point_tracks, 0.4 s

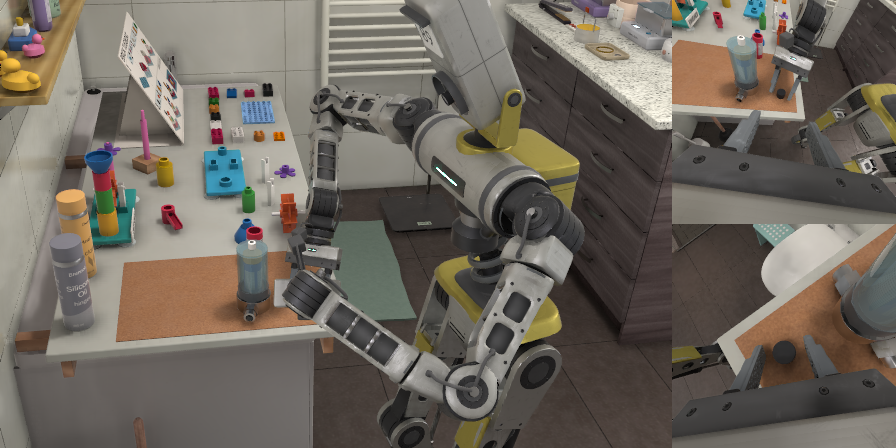R -63 162 1676, -16 98 -6, -97 -15 20, 54. L -51 126 1438, -2 8 100, 100 2 2, 64. Base. Camera 1015, 2 -86 -51
0: (314.8, 243.4, 1.683)
1: (322.3, 302.0, 1.669)
2: (288.9, 296.2, 1.684)
10: (306.3, 292.5, 1.318)
11: (330.1, 292.2, 1.439)
12: (284.0, 291.5, 1.437)
base: (0.000, 0.000, 0.000)

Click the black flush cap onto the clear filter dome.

0: (314.6, 243.5, 1.684)
1: (314.5, 300.8, 1.673)
2: (296.1, 297.5, 1.681)
10: (306.4, 292.6, 1.318)
11: (330.1, 292.3, 1.439)
12: (284.0, 291.6, 1.437)
